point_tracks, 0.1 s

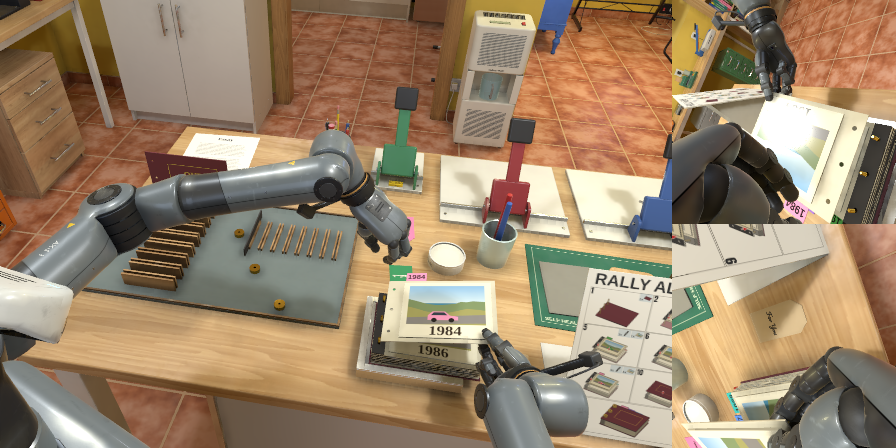R 264 198 881, -28 -57 77, 20 75 63, 0, tips 16 40 123, 24 55 124, 6 55 124, -13 42 57. L 86 50 949, 8 51 86, -82 -45 35, 14, tips 16 -32 124, 25 -62 125, 6 -62 125, -13 -40 66. Base. Camera 870, 3 -76 -65
0: (528.1, 396.5, 0.788)
1: (488.4, 334.8, 0.874)
2: (488.6, 341.8, 0.887)
3: (0.016, 0.040, 0.123)
4: (0.024, 0.055, 0.124)
5: (0.006, 0.055, 0.124)
6: (-0.013, 0.042, 0.057)
10: (381.0, 216.3, 0.846)
11: (373.7, 245.7, 0.955)
12: (389.2, 254.2, 0.943)
13: (0.016, -0.032, 0.124)
14: (0.025, -0.062, 0.125)
15: (0.006, -0.062, 0.125)
16: (-0.013, -0.040, 0.066)
base: (0.000, 0.000, 0.000)

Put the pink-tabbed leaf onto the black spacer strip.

0: (522.8, 399.0, 0.798)
1: (485.8, 337.2, 0.885)
2: (485.7, 344.3, 0.898)
3: (0.022, 0.072, 0.107)
4: (0.023, 0.040, 0.117)
5: (0.006, 0.040, 0.116)
6: (-0.013, 0.041, 0.057)
10: (381.4, 218.9, 0.849)
11: (374.4, 246.2, 0.959)
12: (389.7, 255.2, 0.948)
16: (-0.013, -0.040, 0.067)
